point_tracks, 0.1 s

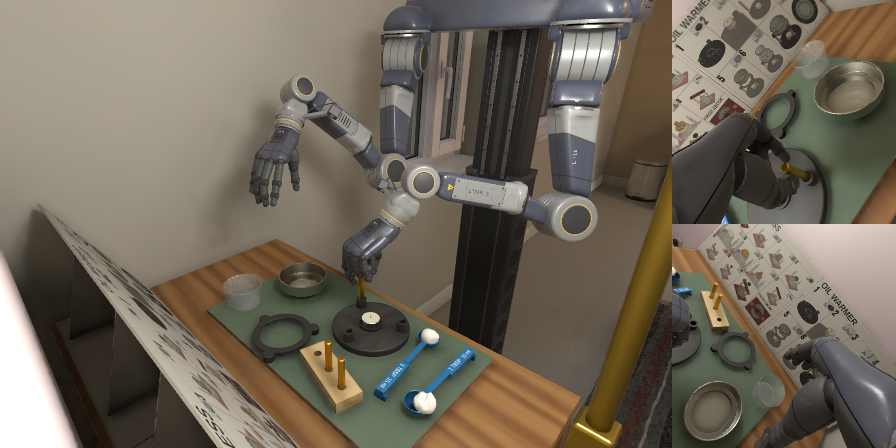R -114 -68 868, 0 93 36, -36 34 -87, 96, tips 15 -12 123, 21 106 124, 4 106 125, -13 107 122, -28 104 102. L 53 115 835, 0 91 41, 94 -14 31, 9, tips 15 -30 124, 15 -63 126, 6 -44 65, -10 -42 58, -22 -41 53. Base. Camera 1364, -2 -91 -41
0: (280.6, 137.0, 0.824)
1: (295.2, 185.4, 0.918)
2: (269.9, 199.5, 0.817)
3: (0.015, -0.012, 0.123)
4: (0.021, 0.106, 0.124)
5: (0.004, 0.106, 0.125)
6: (-0.013, 0.107, 0.122)
7: (-0.028, 0.104, 0.102)
10: (361.3, 225.8, 0.786)
11: (366.0, 275.9, 0.840)
12: (353.5, 278.4, 0.831)
13: (0.015, -0.030, 0.124)
14: (0.015, -0.063, 0.126)
15: (0.006, -0.044, 0.065)
16: (-0.010, -0.042, 0.058)
17: (-0.022, -0.041, 0.053)
base: (0.000, 0.000, 0.000)

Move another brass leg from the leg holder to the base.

0: (280.6, 137.0, 0.824)
1: (295.1, 185.4, 0.918)
2: (269.8, 199.5, 0.817)
10: (361.3, 225.3, 0.785)
11: (366.2, 275.4, 0.840)
12: (353.2, 278.1, 0.830)
13: (0.015, -0.029, 0.124)
14: (0.015, -0.064, 0.126)
15: (0.006, -0.044, 0.071)
16: (-0.010, -0.041, 0.063)
17: (-0.021, -0.040, 0.057)
